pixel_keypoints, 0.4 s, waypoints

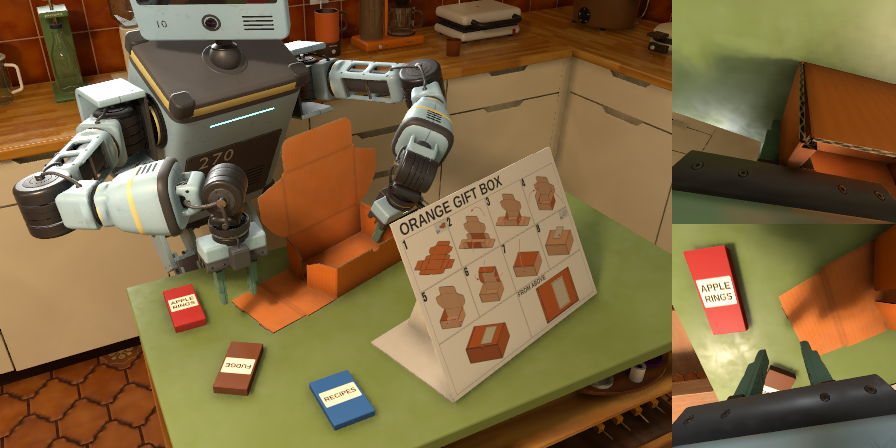R -177 122 1148, 2 85 52, 87 -27 41, 45. L 99 24 1405, -28 61 74, -73 36 -58, 11. Base. Camera 762, -2 -86 -51

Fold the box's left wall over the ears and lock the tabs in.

R391565520382657513411634522 L563471504539523506546517504 B500500500
